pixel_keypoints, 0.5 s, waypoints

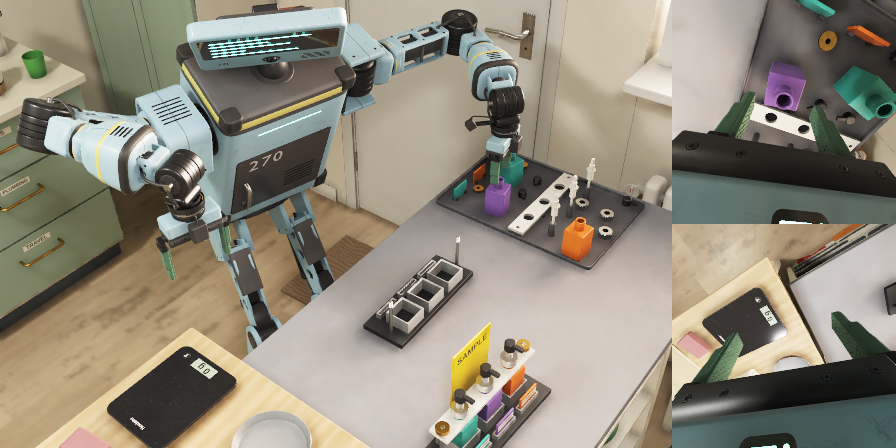R -270 71 1585, 6 78 63, 83 -39 40, 110. L 425 -135 2080, 5 78 62, 51 -56 65, 68. Base. Camera 1362, -6 -77 -63

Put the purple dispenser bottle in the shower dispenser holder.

R353481500 L663391518 B500500500
